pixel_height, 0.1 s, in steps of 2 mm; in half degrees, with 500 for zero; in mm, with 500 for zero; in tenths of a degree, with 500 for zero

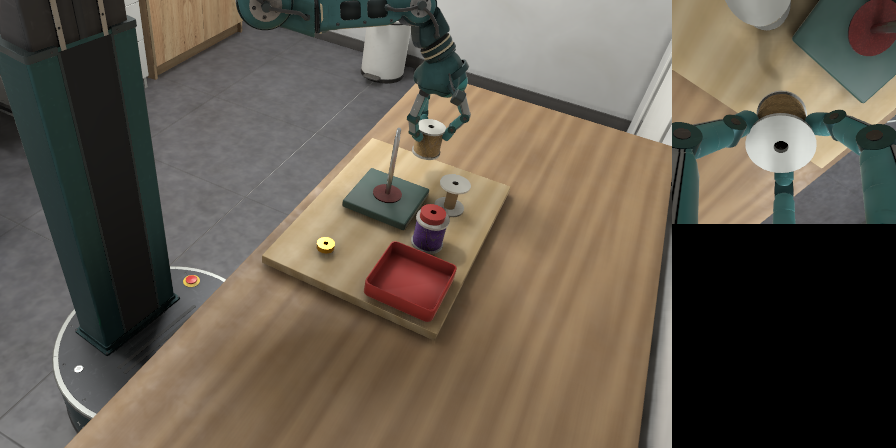R 237 595 992, 1 100 0, -95 1 32, 46, tips 0 -34 152, 26 15 152, -26 15 153. Base. Camera 1520, 6 65 76, 100 -9 0

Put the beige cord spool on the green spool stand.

R430109488500501501485t500509497i486492495m515492495 B500500500
